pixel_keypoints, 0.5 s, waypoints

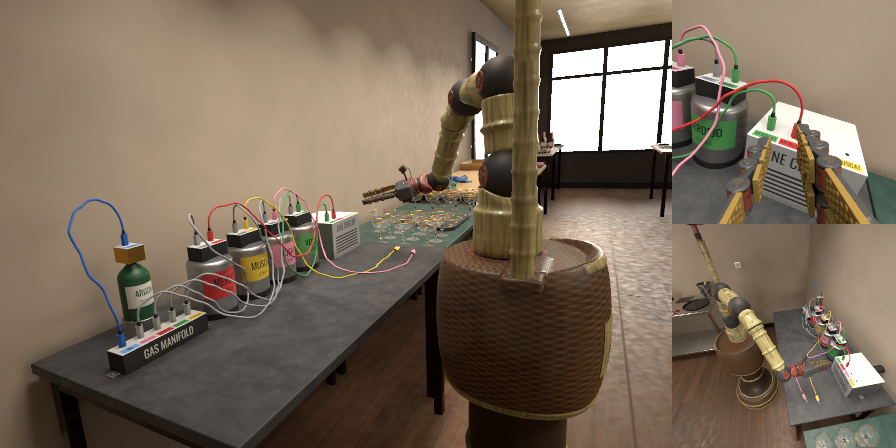R 127 -97 1722, -91 23 34, 21 -45 87, 28. Base. Camera 1265, -6 -98 -21

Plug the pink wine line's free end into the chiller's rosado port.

R580419502559454493555447485 B500500500
